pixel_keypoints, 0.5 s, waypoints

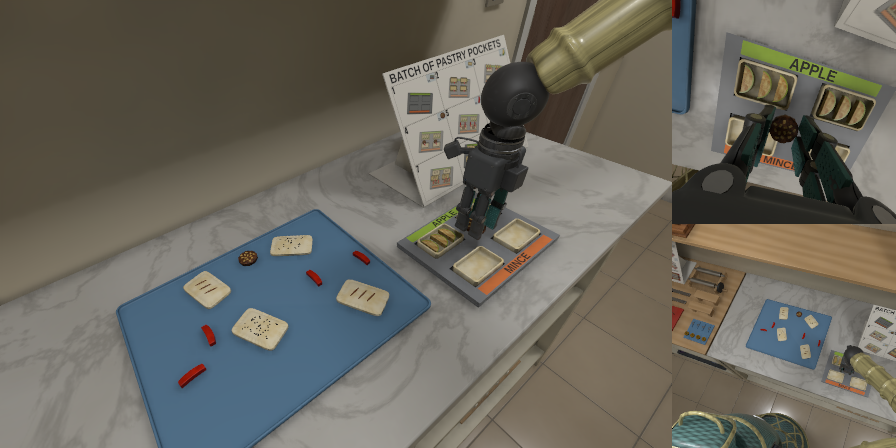R 262 -8 642, 4 76 65, 80 -41 44, 34. Base. Camera 499, -6 -76 -65

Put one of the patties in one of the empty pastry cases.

R705409527676498527690483522 B500500500
